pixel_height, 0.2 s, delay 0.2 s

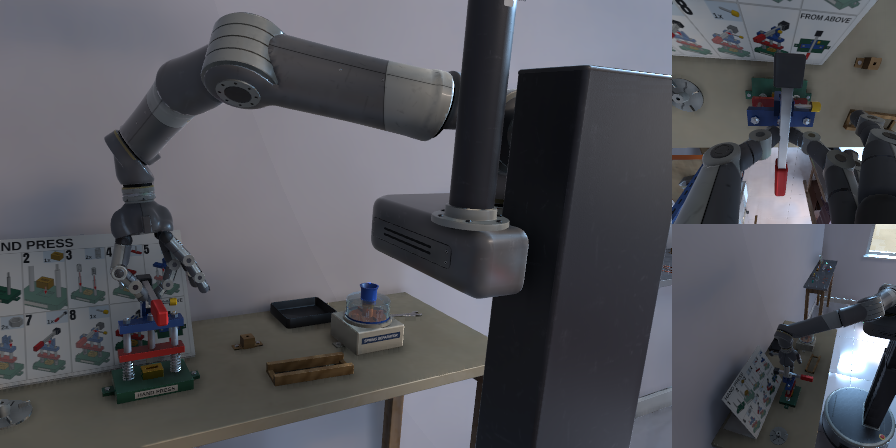R -348 356 986, 11 99 -6, 88 -7 48, 5, tips 0 -16 175, 30 95 176, 0 13 177, -30 98 176. Base. Camera 558, 1 20 98, 100 -5 0

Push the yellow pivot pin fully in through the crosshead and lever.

R150291197500500500495t500528485i500500500m500459474r500500500 B500500500
